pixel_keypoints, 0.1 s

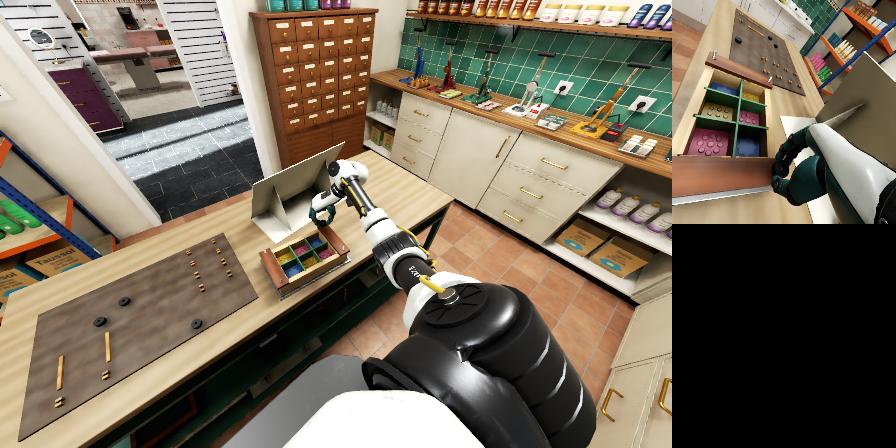R -47 -8 838, -1 69 72, -100 4 -4, 20, tips 15 30 124, 24 64 125, 6 65 125, -10 42 56, -22 42 51. Base. Head -40 46. Camera 693, 0 -69 -72

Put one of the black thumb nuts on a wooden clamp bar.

R485458500494495500480496499t501497500i500503500m500503500r500499501l501500500 B500500500
